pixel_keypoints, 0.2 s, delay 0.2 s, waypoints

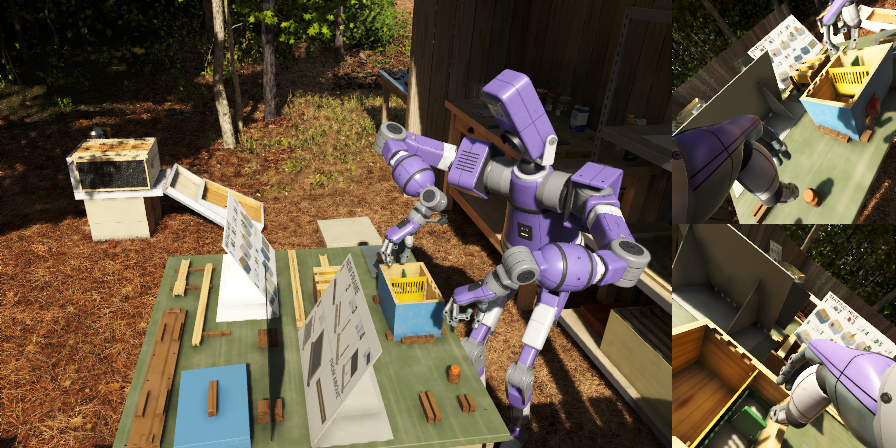R 189 113 1649, -6 90 43, -96 7 -27, 29, tips 14 25 125, 23 69 126, 7 70 126, -10 40 66. L 328 249 1342, -1 90 44, 96 14 -26, 33, tips 15 -23 125, 23 -70 125, 6 -70 126, -10 -40 66. Base. Camera 988, 1 -90 -44

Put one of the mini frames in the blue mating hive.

R555499504556550504546553502t500500500i500500500m500500500r500500500 L633585500640648499615642500t500500500i500500500m500499500r500500500 B500500500
